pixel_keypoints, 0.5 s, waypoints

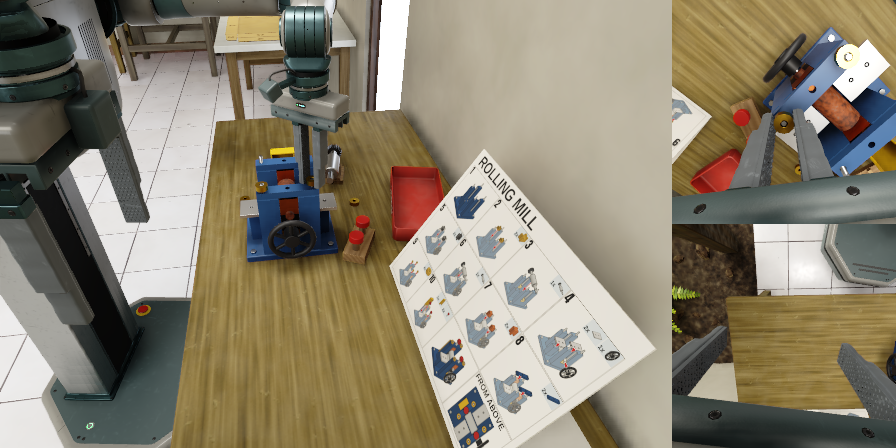R -219 30 425, 0 78 62, 2 -62 78, 128. L -44 -86 824, 0 78 62, -86 -32 40, 22. Base. Camera 1424, 0 -79 -62

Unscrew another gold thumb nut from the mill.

R225378500 L473339498468424498484433499 B500500500
